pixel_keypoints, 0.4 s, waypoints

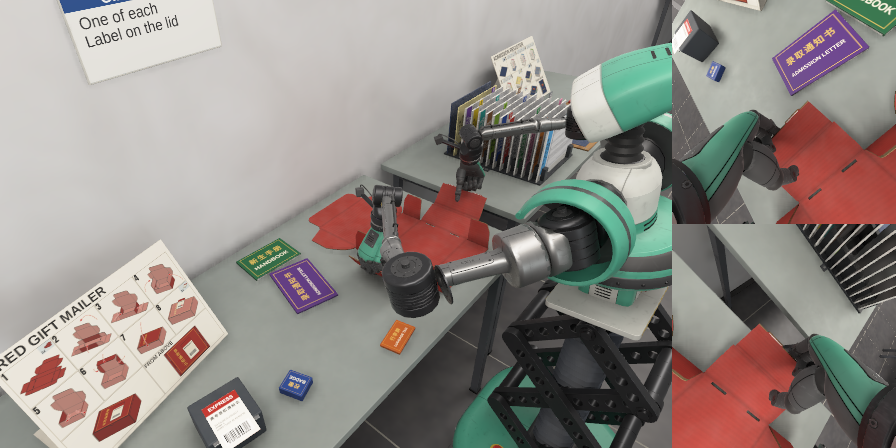R 407 -90 1512, -17 95 24, 51 -13 85, 27, tips 15 18 124, 15 76 126, 6 43 74, -10 40 66, -21 40 59. L 119 108 1269, 38 57 72, 70 -69 18, 26, tips 15 -19 124, 15 -76 126, 6 -43 75, -10 -40 67, -21 -39 60. Base. Camera 930, -6 -81 -59

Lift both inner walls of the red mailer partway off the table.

R626406485616462488619460482t500500500i501496499m500500500r500500499l499500500 L534510510554538509544552510t500500500i500503499m500500500r499500500l501500500 B500500500
